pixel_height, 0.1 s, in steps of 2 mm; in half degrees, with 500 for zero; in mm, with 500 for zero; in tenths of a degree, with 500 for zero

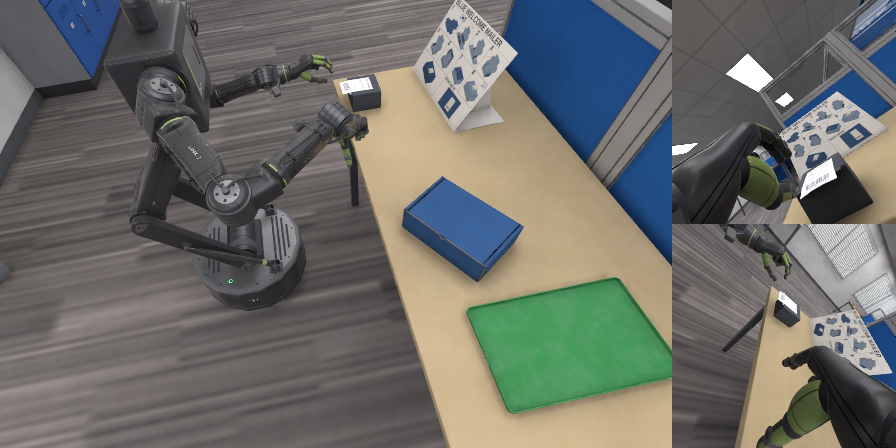R -6 714 782, 16 99 3, 14 -5 99, 96, tips 15 -12 123, 23 101 126, 6 107 125, -10 40 66, -21 39 60. L -88 752 1218, 83 54 14, -53 84 -9, 30, tips 15 -25 125, 24 -70 125, 7 -69 125, -10 -40 66, -21 -39 60. Base. Camera 1664, -6 81 58, 100 7 0

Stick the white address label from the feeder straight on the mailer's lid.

R351147475t500500500i500504498m500500499r500500500l500500500 L325082443500501499501t500500500r500500500l500500500 B500500500
